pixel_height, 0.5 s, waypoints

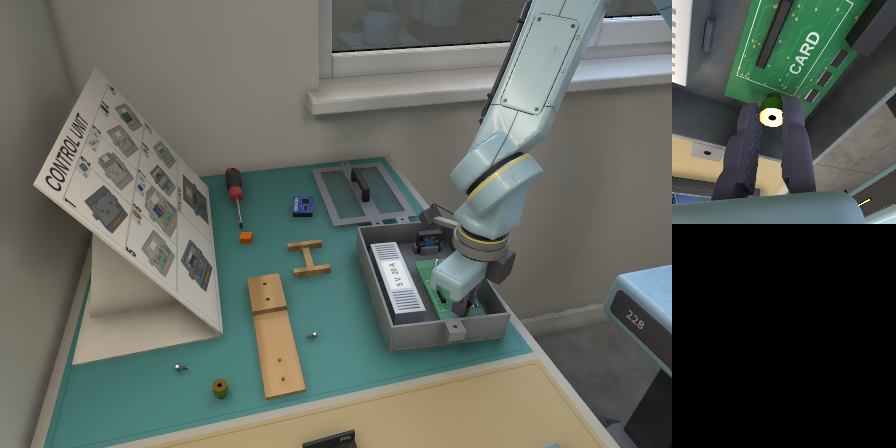R 187 450 476, 0 100 0, 69 0 72, 16. Base. Camera 495, 0 57 82, 100 -1 0

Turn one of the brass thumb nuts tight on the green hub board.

R469302044500631499484 B500500500
